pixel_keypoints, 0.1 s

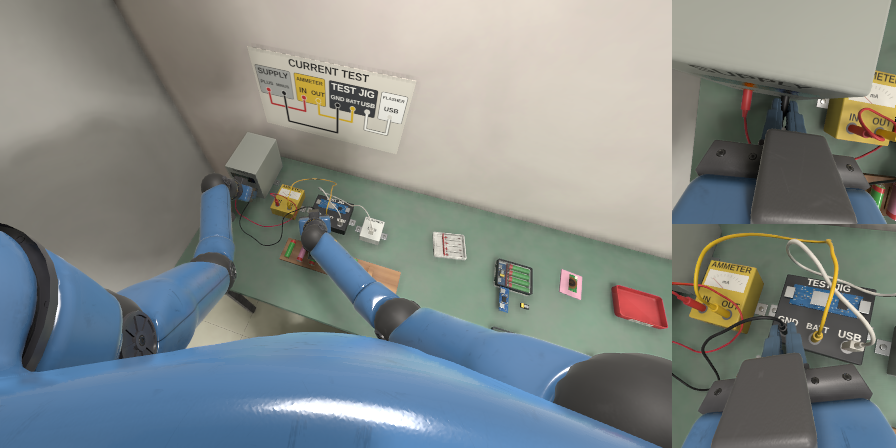R -72 -24 974, -7 -28 96, 100 -9 5, 11. L -306 -109 1024, 16 -1 99, 95 28 -15, 11. Base. Camera 903, 0 -47 -88

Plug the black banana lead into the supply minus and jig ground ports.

R478502499476488499481486499 L398448499418455500412453499 B500500499
